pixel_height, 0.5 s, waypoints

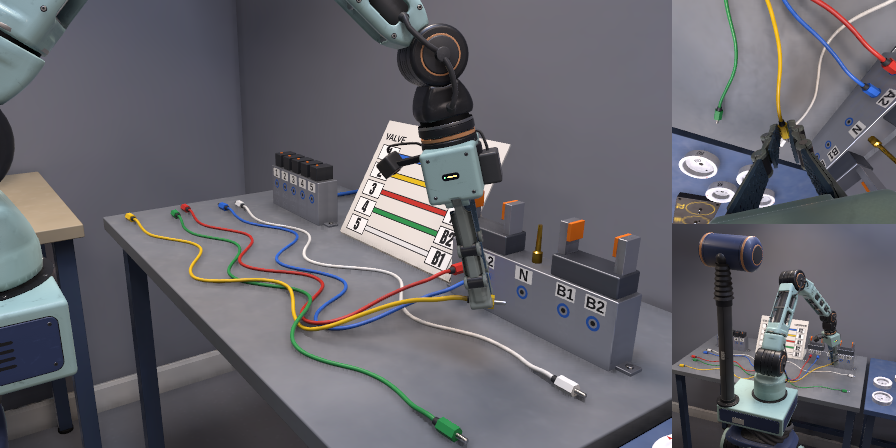R 173 311 706, 24 97 -7, 26 0 97, 15. Base. Camera 422, 0 31 95, 100 0 0

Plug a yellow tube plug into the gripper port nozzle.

R491272106500441500485
